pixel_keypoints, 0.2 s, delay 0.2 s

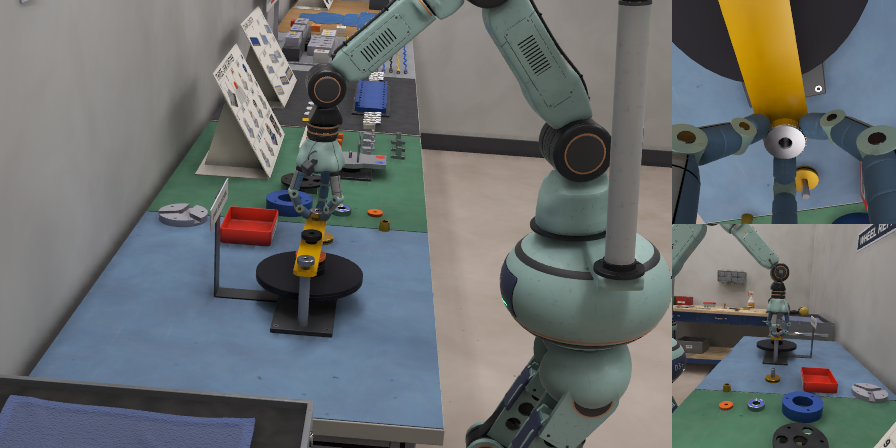R -36 -25 1891, -7 93 36, -70 -30 64, 24, tips 0 -20 145, 18 11 146, -17 10 145. Base. Camera 1648, 6 -93 -36

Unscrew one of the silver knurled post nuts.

R484391500488480508474479491t500510496i486489492m514491492 B500500500
